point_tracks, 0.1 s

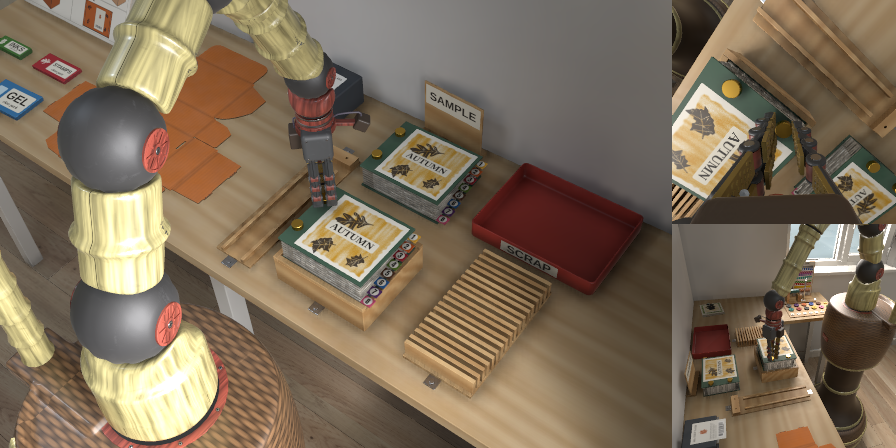R -22 -60 1596, 8 66 75, -7 -75 66, 19. Base. Camera 2075, -8 -66 -75
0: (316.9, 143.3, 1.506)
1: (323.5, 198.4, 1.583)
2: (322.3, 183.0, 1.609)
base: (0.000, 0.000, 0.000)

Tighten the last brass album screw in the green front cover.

0: (317.6, 143.2, 1.506)
1: (319.8, 196.3, 1.587)
2: (326.4, 185.3, 1.604)
